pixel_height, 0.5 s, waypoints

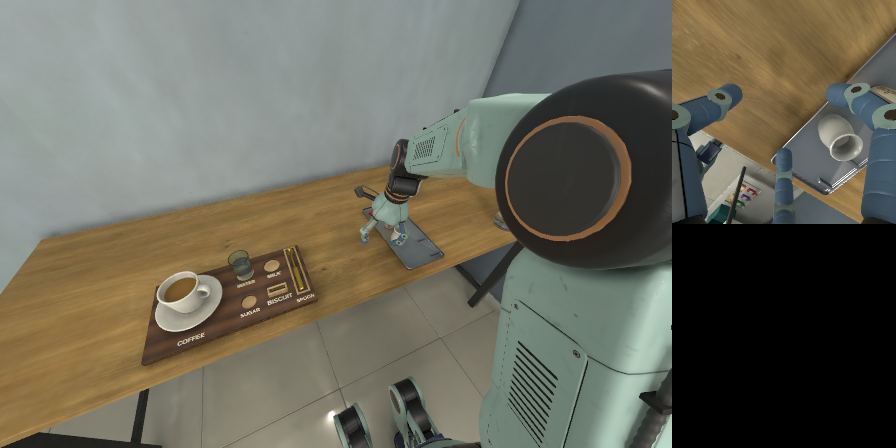R 123 464 456, -14 98 11, 84 5 54, 83, tips 0 -49 146, 43 25 147, -43 25 147. Base. Head -22 43. Camera 549, 0 68 73, 100 0 0

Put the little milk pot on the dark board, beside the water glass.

R401223085499536489501t500500500i500500500m500500500 B500500500
